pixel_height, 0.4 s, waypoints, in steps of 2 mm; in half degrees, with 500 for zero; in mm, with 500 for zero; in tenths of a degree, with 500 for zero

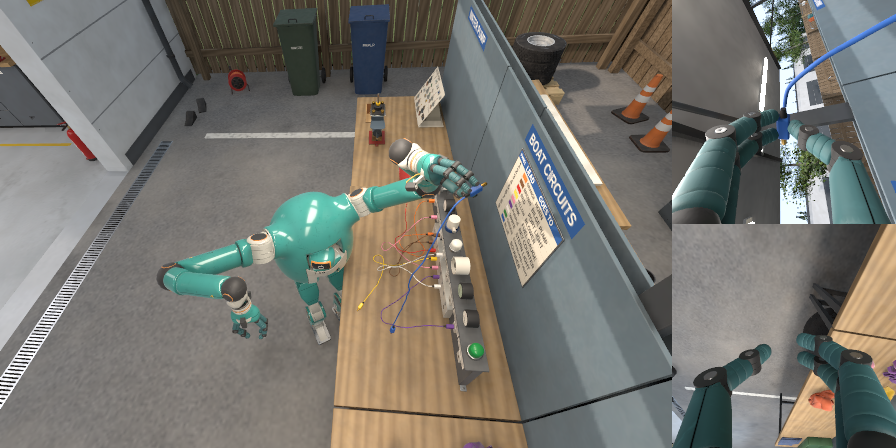R -351 1042 365, 2 97 -23, 99 2 14, 28, tips 0 -23 145, 12 22 147, -12 22 147. L 262 514 491, 51 -20 -84, 40 92 2, 9, tips 0 13 145, 12 -14 147, -12 -13 147. Base. Camera 2197, -5 78 62, 100 7 0

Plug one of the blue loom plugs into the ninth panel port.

R253333578500500500500t500501500i500500500m500500500 L427250789514503517491t500478489i500519491m500518492 B500500500
